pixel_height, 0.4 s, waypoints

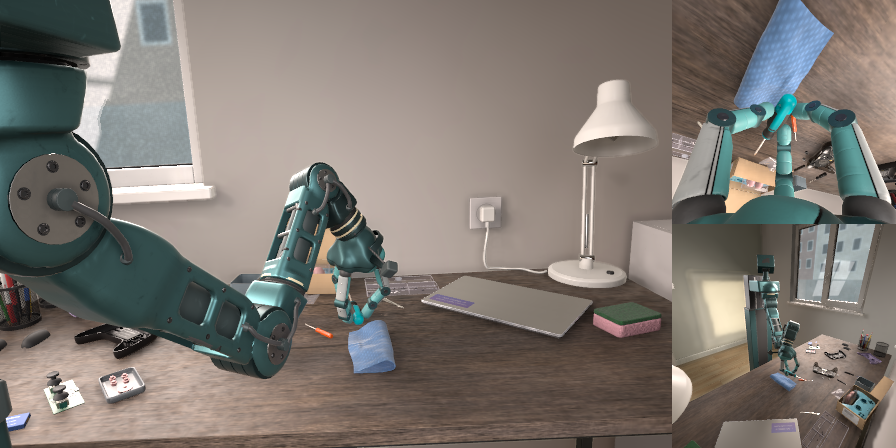R 14 326 773, -8 99 14, -100 -7 -6, 24, tips 0 -22 152, 17 10 151, -16 9 151. Camera 397, -1 21 98, 100 6 0

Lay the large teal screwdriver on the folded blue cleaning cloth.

R360340035499513500485t500509496i496495497m504493497
